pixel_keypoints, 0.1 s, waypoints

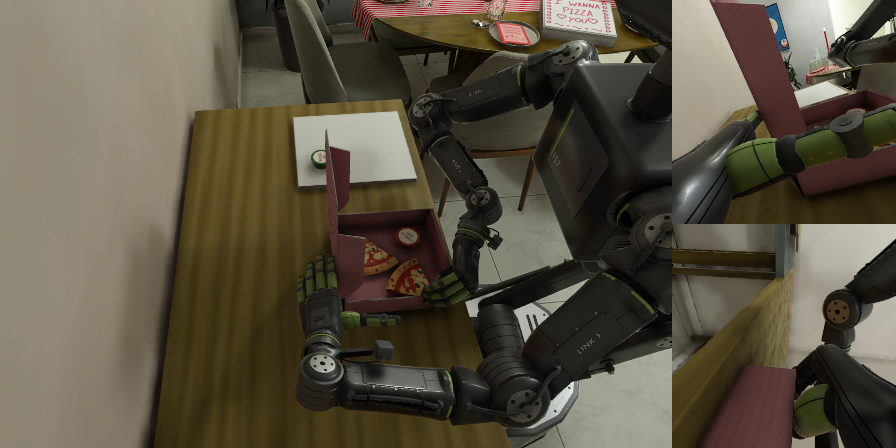R 194 152 955, -77 59 23, 27 63 -72, 0, tips 14 38 124, 19 50 124, 4 51 126, -12 47 120, -28 49 109. L 12 164 901, 25 17 95, 25 94 -24, 96, tips 122 0 37, 25 -142 98, 4 -154 102, -18 -144 99, -39 -121 88. Base. Camera 1683, 1 -62 -78

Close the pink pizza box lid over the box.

R642560502591605502595616502t503526488i500486493m501489494r501498499l500501500 L508620502539668491522580500t500502498i502499499m500500500r500500500l500500500 B500500500
